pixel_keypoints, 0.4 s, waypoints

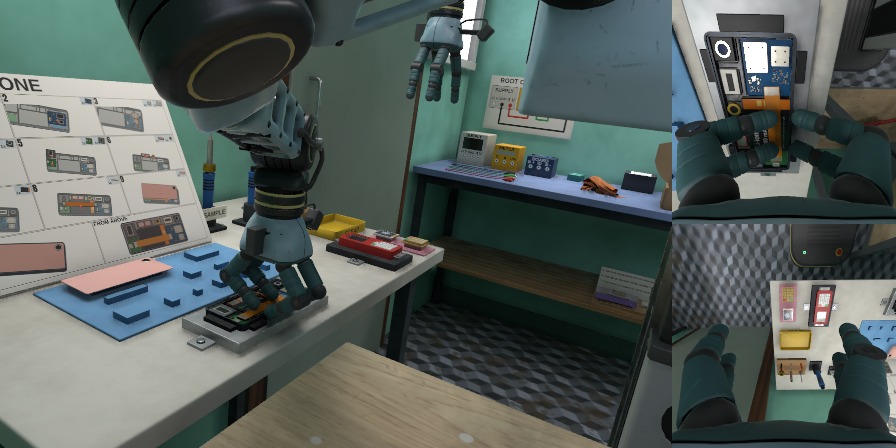R 185 -245 950, -11 96 26, -53 17 -83, 112, tips 19 -66 131, 19 66 131, -19 66 131, -19 -66 131. L -83 115 635, -11 96 27, 85 23 -48, 11, tips 19 14 109, 19 -13 107, -19 -13 107, -19 14 109. Base. Camera 1119, 11 -96 -26

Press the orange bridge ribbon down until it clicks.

R606205500 L443496499447639497425625501t500500500i500497505m500496505r500500500 B501500500
